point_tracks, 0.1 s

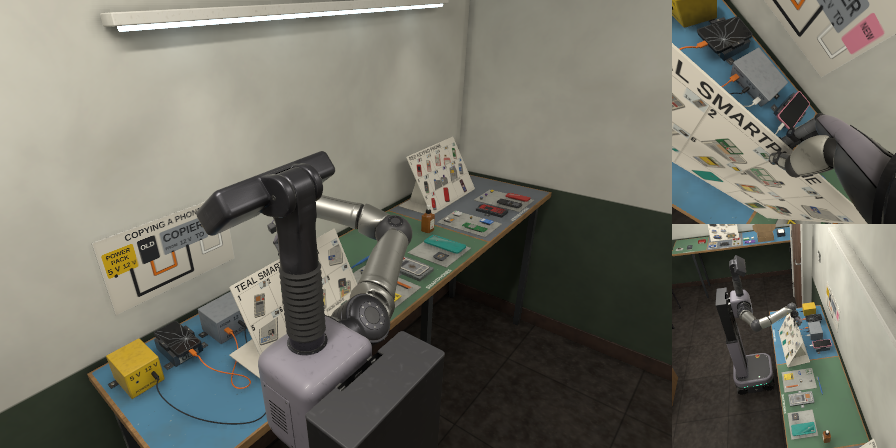R -135 109 1290, 30 94 15, -61 7 79, 0, tips 13 34 104, 20 42 105, 6 44 105, -9 37 47. Base. Camera 917, -5 -90 -44
0: (274.9, 221.8, 1.272)
1: (290.1, 260.7, 1.282)
2: (286.5, 260.8, 1.298)
3: (0.013, 0.034, 0.104)
4: (0.020, 0.042, 0.105)
5: (0.006, 0.044, 0.105)
6: (-0.009, 0.037, 0.047)
base: (0.000, 0.000, 0.000)

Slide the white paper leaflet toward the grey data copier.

0: (273.1, 222.4, 1.280)
1: (288.2, 261.2, 1.290)
2: (284.6, 261.2, 1.306)
3: (0.020, 0.066, 0.083)
4: (0.014, 0.023, 0.094)
5: (0.004, 0.031, 0.097)
